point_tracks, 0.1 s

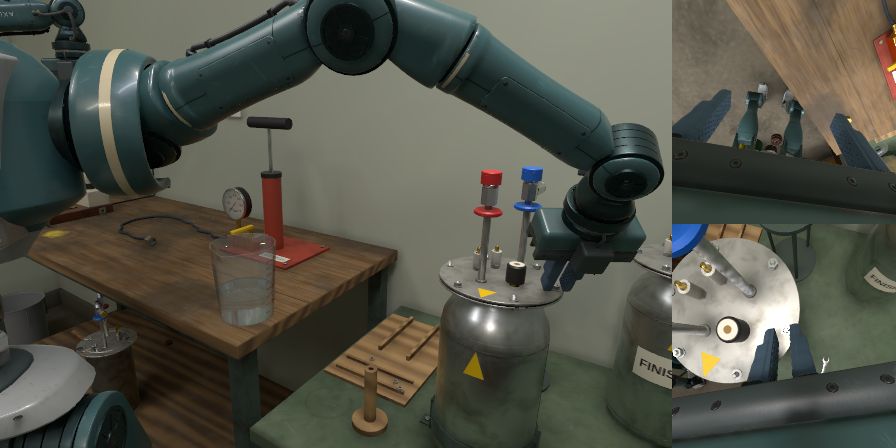R 301 77 599, 6 67 74, 100 2 -9, 14. L -548 -229 956, 0 96 29, 99 -3 11, 110. Base. Camera 1231, 0 -96 -29
0: (589.4, 220.3, 0.509)
1: (543.5, 279.2, 0.600)
2: (569.7, 280.0, 0.597)
10: (72.5, 58.3, 0.922)
11: (113.5, 117.0, 0.963)
12: (50.2, 117.5, 0.950)
base: (0.000, 0.000, 0.000)

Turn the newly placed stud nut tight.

0: (594.4, 219.5, 0.513)
1: (547.8, 278.2, 0.604)
2: (573.8, 279.0, 0.601)
10: (72.4, 58.3, 0.922)
11: (113.4, 117.0, 0.964)
12: (50.1, 117.6, 0.950)
